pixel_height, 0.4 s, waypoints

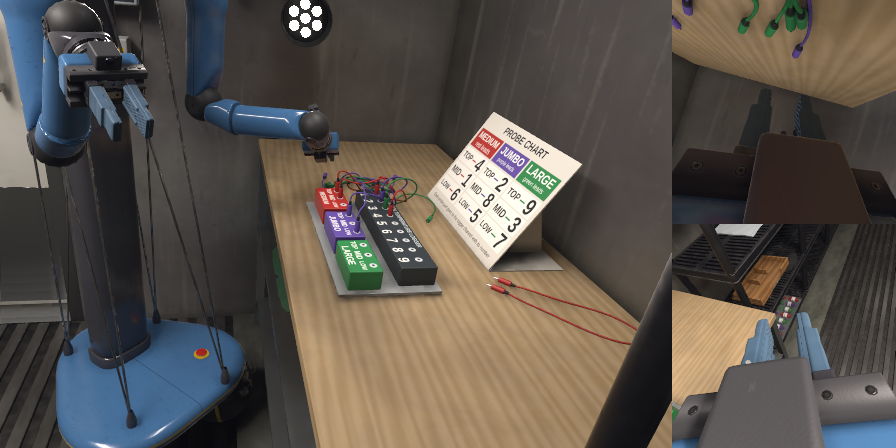R -233 193 611, 58 37 -73, -78 0 -63, 27. L 15 480 1399, 16 59 79, -99 15 8, 26. Base. Camera 581, 4 44 89, 100 -10 0

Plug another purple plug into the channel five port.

R129124388 L323169050506504516500 B500500500
